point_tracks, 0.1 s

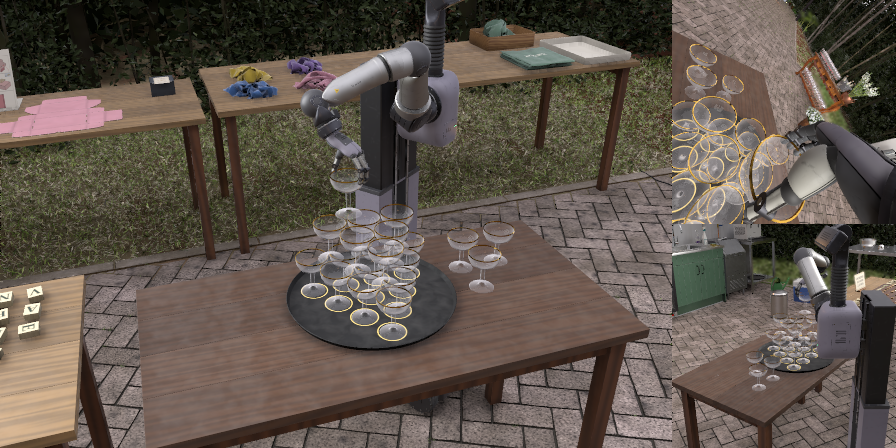R 41 -123 1657, 3 88 48, 83 25 -50, 80, tips 12 -13 102, 17 78 106, 3 81 106, -11 79 102. Base. Camera 1055, -3 -88 -48
0: (350.3, 129.8, 1.599)
1: (334.6, 170.4, 1.682)
2: (367.9, 178.9, 1.631)
3: (0.012, -0.013, 0.102)
4: (0.017, 0.078, 0.106)
5: (0.003, 0.081, 0.106)
6: (-0.011, 0.079, 0.102)
base: (0.000, 0.000, 0.000)

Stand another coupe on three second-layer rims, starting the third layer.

0: (350.8, 131.1, 1.600)
1: (337.5, 172.2, 1.680)
2: (365.7, 179.5, 1.637)
3: (0.010, 0.011, 0.106)
4: (0.017, 0.062, 0.106)
5: (0.004, 0.074, 0.106)
6: (-0.010, 0.071, 0.103)
